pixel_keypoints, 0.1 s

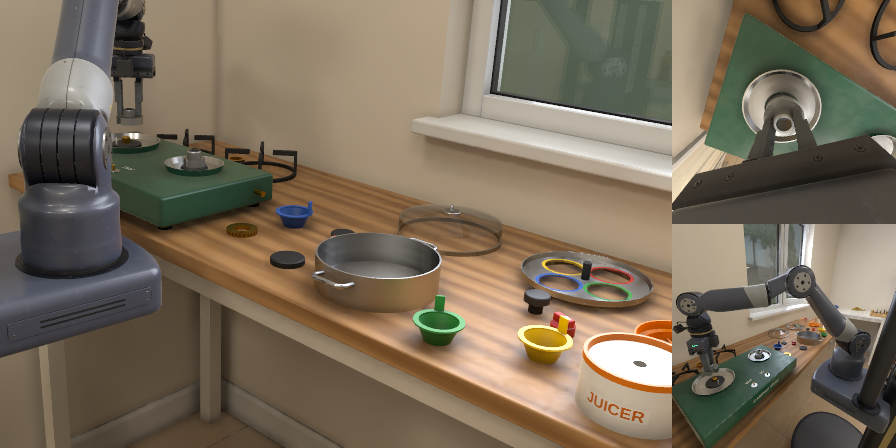R -456 -253 1723, -5 95 32, 100 3 7, 28. Base. Camera 1350, 5 -94 -33

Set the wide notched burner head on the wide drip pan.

R292246500286327500303328499 B500500500
